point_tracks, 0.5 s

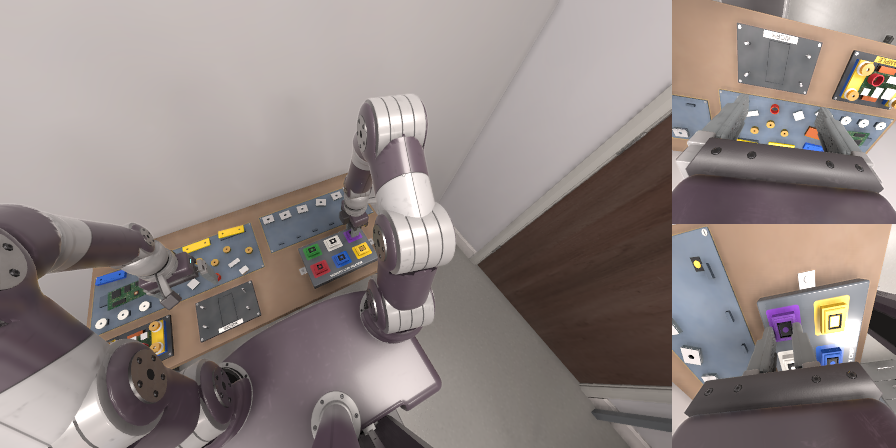R 58 19 802, 0 55 84, 43 76 -49, 25. L -366 160 587, 0 55 84, -90 36 -24, 94. Base. Camera 743, 0 -55 -84
0: (354.0, 207.9, 0.702)
1: (348.7, 223.7, 0.814)
2: (354.7, 233.7, 0.791)
10: (162.2, 267.4, 0.487)
11: (167.5, 295.2, 0.574)
12: (214.5, 276.3, 0.601)
base: (0.000, 0.000, 0.000)

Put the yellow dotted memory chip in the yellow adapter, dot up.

0: (358.4, 194.1, 0.720)
1: (355.8, 211.0, 0.833)
2: (355.3, 221.4, 0.808)
